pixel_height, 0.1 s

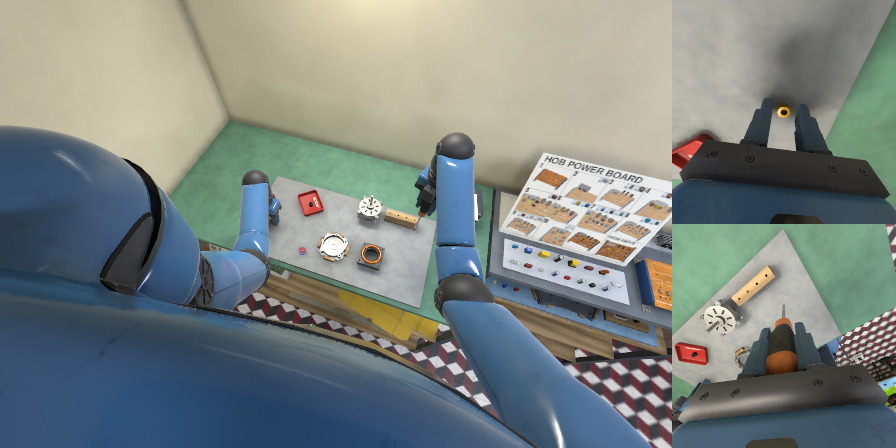R 261 671 440, 0 100 -1, 71 0 -71, 30. L -240 882 518, 0 100 0, -94 0 33, 33. Base. Head 25 60. Camera 912, 0 87 49, 100 0 0

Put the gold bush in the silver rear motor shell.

R425205241500500500494 L270219031500500500467 B500500500 E499500
